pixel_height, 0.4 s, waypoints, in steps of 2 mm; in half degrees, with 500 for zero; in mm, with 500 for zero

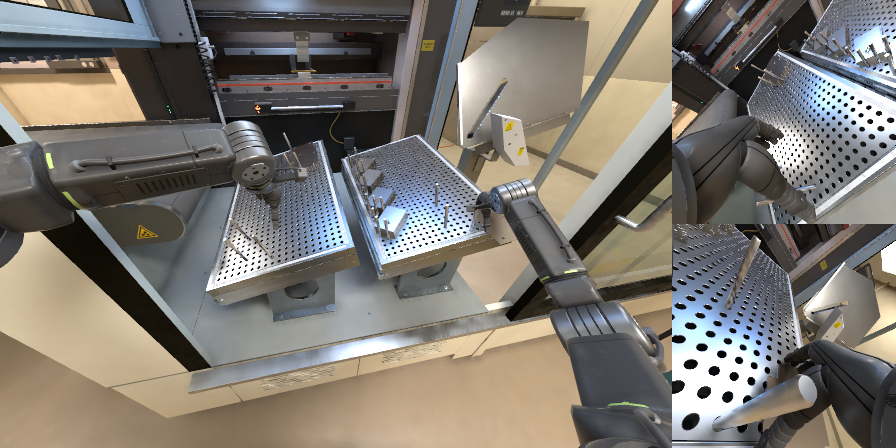R 460 413 572, 26 95 19, 21 -24 95, 81, tips 11 -23 97, 18 89 104, 4 93 104, -10 91 102, -24 88 86. L -139 301 428, 0 100 0, 19 0 -98, 81, tips 13 10 103, 18 -89 104, 3 -90 105, -11 -90 102, -24 -88 86. Camera 1284, 0 62 79, 100 0 0

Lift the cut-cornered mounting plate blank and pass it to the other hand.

R482211443498500501500t497501501i500500500m499491502r500499500l500500500 L275211492500500500500
